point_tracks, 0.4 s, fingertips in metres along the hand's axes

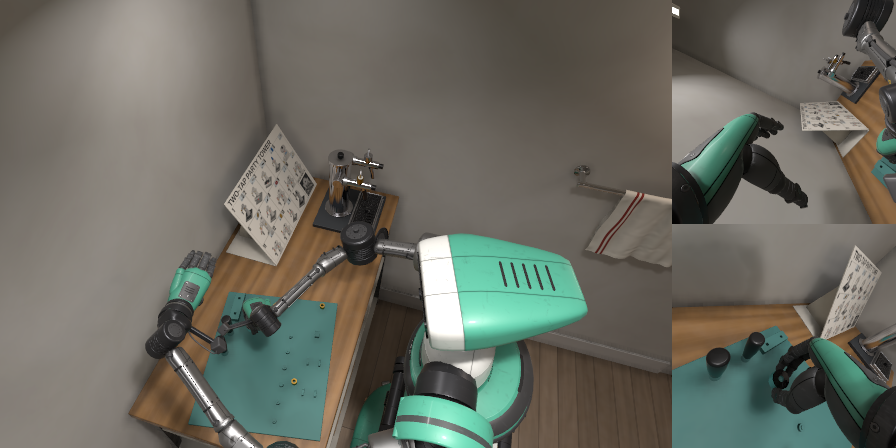R -245 294 1335, -11 66 74, -33 -73 60, 23, tips 15 27 124, 24 65 125, 6 64 125, -11 43 56, -22 42 51. L -323 139 1085, -26 2 97, -40 91 -13, 96, tips 15 12 123, 21 -106 124, 4 -106 125, -13 -107 122, -28 -104 102. Base. Camera 2084, 2 -65 -76
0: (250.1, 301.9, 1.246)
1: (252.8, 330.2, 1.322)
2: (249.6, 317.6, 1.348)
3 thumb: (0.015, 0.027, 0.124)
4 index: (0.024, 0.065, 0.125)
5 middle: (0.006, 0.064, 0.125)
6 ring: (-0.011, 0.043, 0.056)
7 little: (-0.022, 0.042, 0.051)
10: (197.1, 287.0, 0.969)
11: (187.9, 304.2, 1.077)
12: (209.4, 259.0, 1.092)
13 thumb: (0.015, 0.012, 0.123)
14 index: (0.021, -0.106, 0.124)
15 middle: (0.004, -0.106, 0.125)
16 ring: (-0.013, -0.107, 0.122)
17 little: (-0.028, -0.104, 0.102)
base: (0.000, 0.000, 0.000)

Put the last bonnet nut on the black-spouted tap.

0: (269.0, 267.2, 1.257)
1: (271.3, 295.4, 1.337)
2: (267.3, 288.4, 1.353)
3 thumb: (0.017, 0.048, 0.118)
4 index: (0.021, 0.053, 0.122)
5 middle: (0.006, 0.058, 0.122)
7 little: (-0.022, 0.041, 0.051)
10: (197.0, 287.2, 0.968)
11: (187.8, 304.4, 1.077)
12: (209.3, 259.2, 1.092)
